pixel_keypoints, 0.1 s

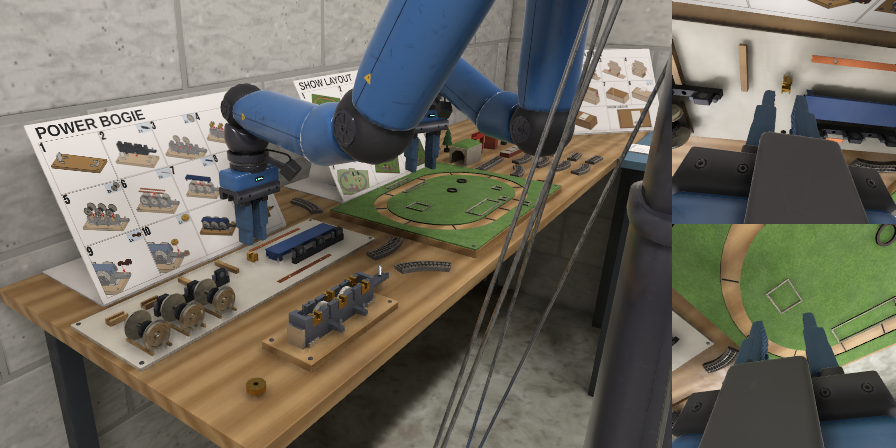R 180 -127 1232, 0 93 37, 88 -18 44, 40. L -147 18 1021, 0 93 37, 67 -27 69, 20. Base. Camera 460, 0 -93 -37

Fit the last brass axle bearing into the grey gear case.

R586325500 L412425508424516509407526508 B500500500
